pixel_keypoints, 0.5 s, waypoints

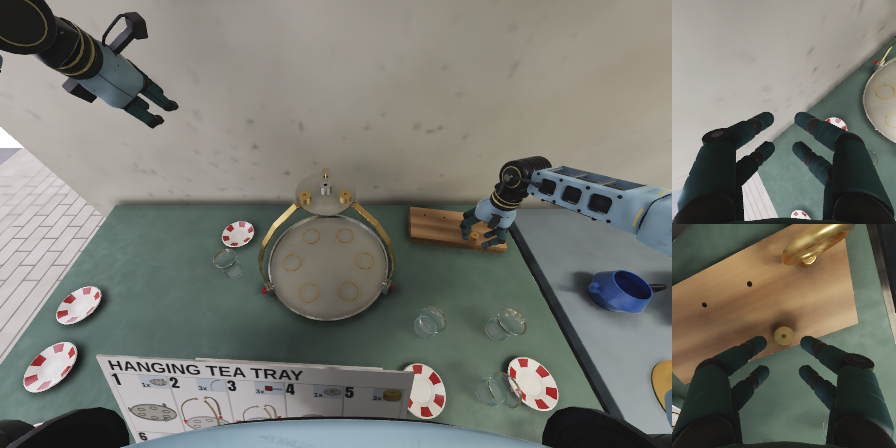R 393 31 694, 0 61 79, 87 40 -30, 34, tips 19 -25 131, 19 25 131, -19 25 131, -19 -25 131. L -327 -218 454, 0 -4 100, 71 71 3, 21, tips 19 18 131, 19 -18 131, -19 -18 131, -19 18 131. Base. Head 0 52. Camera 634, 0 -61 -79

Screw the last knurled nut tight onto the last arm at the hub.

R656480526624514524647528521i500500500m500500500r500500500 L257261500330334500312306500t500500500i500499500m500499500r500500500 B500500500
